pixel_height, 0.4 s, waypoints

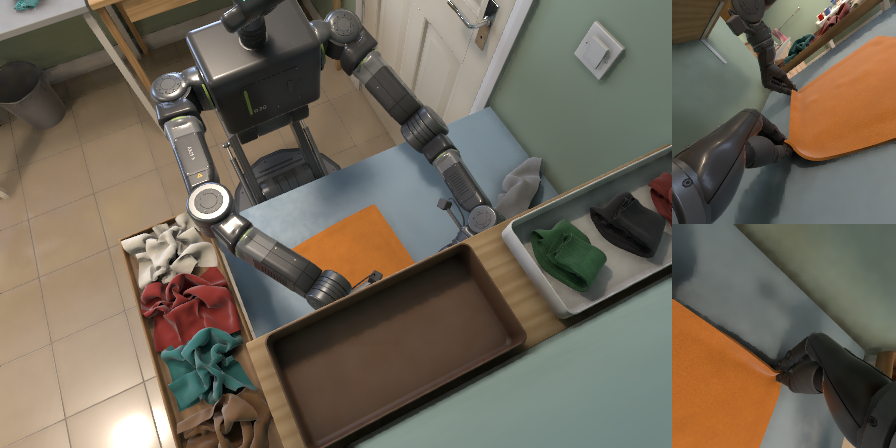R -8 1018 176, -15 94 30, 43 34 -84, 0, tips 15 45 124, 25 55 127, 2 47 126, -13 47 122, -28 49 109. L 184 1018 274, -25 94 -23, 70 34 63, 0, tips 14 -47 124, 16 -59 127, 4 -49 124, -12 -47 121, -28 -49 109. Base. Camera 1043, -3 92 40, 100 3 0

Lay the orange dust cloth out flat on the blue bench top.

R344323025499500500500t504528486i494478491m503492495r500501500l500500500 L420283026501499500500t505469485i503521492m501506497r500499501l501499500 B500500500
